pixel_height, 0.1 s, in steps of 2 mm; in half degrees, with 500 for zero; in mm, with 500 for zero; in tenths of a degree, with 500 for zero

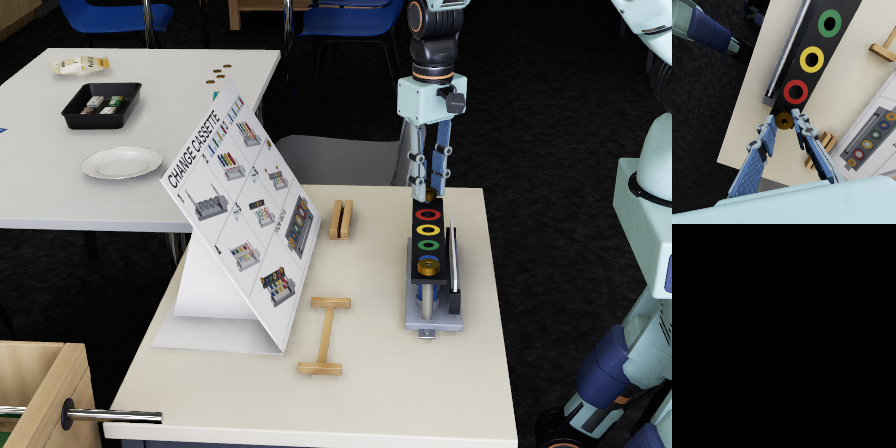R 142 629 1377, -1 100 -1, -82 -1 -58, 28. Base. Camera 1548, -1 45 89, 100 2 0

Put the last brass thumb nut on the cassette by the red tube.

R428184458501555499491 B500500500
